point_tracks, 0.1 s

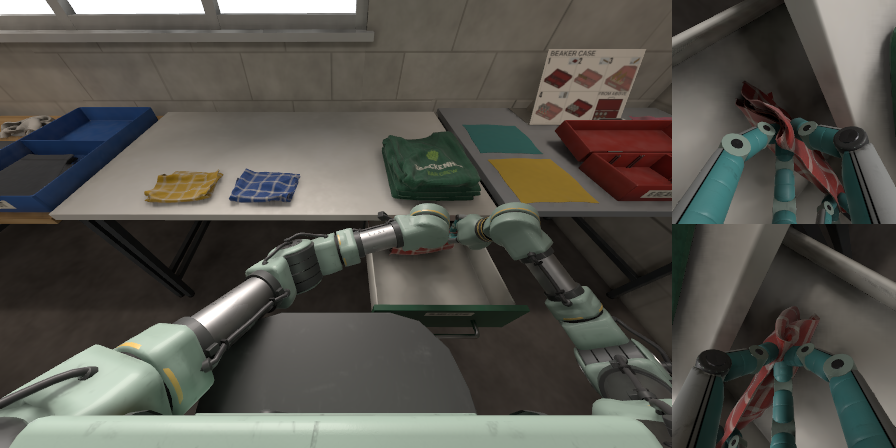R 366 34 694, 0 13 99, 1 99 -13, 0, tips 0 -14 145, 5 3 144, -4 1 145. L 213 34 695, 10 12 99, -3 -99 13, 1, tips 0 14 146, 2 -3 146, -7 -3 146. Base. Head 0 49. Camera 1341, 0 -66 -75
0: (477.4, 230.3, 0.575)
1: (452.8, 230.8, 0.695)
2: (453.2, 237.4, 0.693)
3: (0.000, -0.014, 0.145)
4: (0.005, 0.003, 0.144)
5: (-0.004, 0.001, 0.145)
10: (413.0, 230.5, 0.576)
11: (403.4, 230.7, 0.696)
12: (403.8, 237.4, 0.693)
13: (0.000, 0.014, 0.146)
14: (0.002, -0.003, 0.146)
15: (-0.007, -0.003, 0.146)
base: (0.000, 0.000, 0.000)
head: (0.000, 0.849)

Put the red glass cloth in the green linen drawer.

0: (477.8, 239.7, 0.573)
1: (452.9, 236.1, 0.695)
2: (454.1, 250.3, 0.688)
3: (0.000, 0.007, 0.131)
4: (-0.021, -0.012, 0.122)
5: (0.024, -0.014, 0.119)
10: (413.0, 239.8, 0.575)
11: (403.1, 235.2, 0.696)
12: (404.2, 250.8, 0.689)
13: (0.000, -0.011, 0.131)
14: (-0.026, 0.015, 0.118)
15: (0.021, 0.012, 0.122)
